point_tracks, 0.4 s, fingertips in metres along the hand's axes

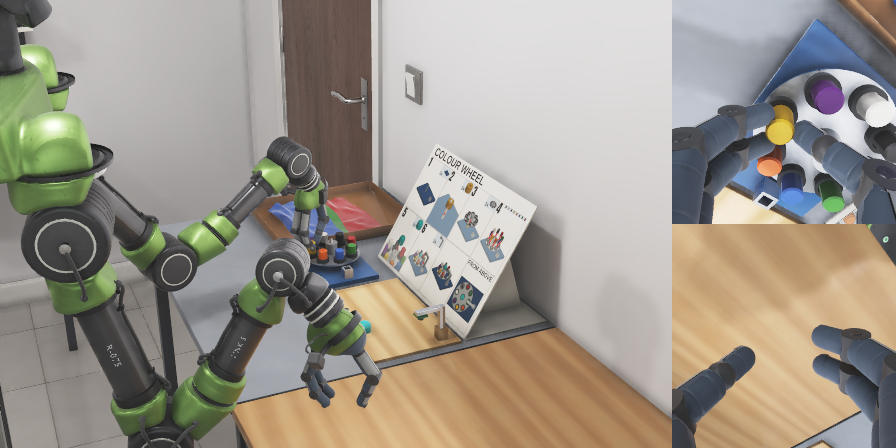R 12 267 1454, 10 90 43, -94 -5 33, 40, tips 0 -29 145, 12 27 146, -12 28 147. L -55 39 2153, 2 92 39, 60 -33 73, 11, tips 0 14 145, 12 -15 146, -12 -13 146. Base. Camera 972, -2 -92 -40
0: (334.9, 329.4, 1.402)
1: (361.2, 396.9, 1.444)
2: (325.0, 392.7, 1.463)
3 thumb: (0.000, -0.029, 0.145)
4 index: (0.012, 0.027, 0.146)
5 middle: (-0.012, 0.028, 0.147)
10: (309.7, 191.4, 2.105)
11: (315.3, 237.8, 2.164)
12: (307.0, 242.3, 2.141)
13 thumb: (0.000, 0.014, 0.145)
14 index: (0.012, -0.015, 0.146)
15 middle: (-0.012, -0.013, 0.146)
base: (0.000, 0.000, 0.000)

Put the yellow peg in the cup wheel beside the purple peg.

0: (334.8, 329.4, 1.402)
1: (361.1, 396.8, 1.444)
2: (324.9, 392.6, 1.463)
5 middle: (-0.012, 0.027, 0.147)
10: (309.9, 194.2, 2.108)
11: (313.9, 241.2, 2.163)
12: (308.6, 244.2, 2.148)
13 thumb: (0.000, 0.009, 0.143)
14 index: (0.012, -0.010, 0.145)
15 middle: (-0.012, -0.009, 0.145)
